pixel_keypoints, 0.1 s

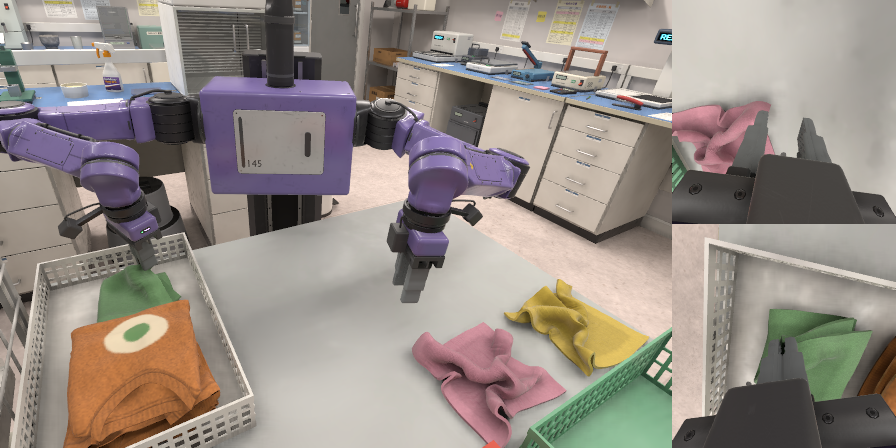R -368 70 744, -5 75 66, 79 44 -44, 5. L 116 104 636, -12 86 49, -16 -51 85, 34. Base. Camera 1319, 5 -86 -51

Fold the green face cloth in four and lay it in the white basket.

R289481497305548496312555500 L585499500
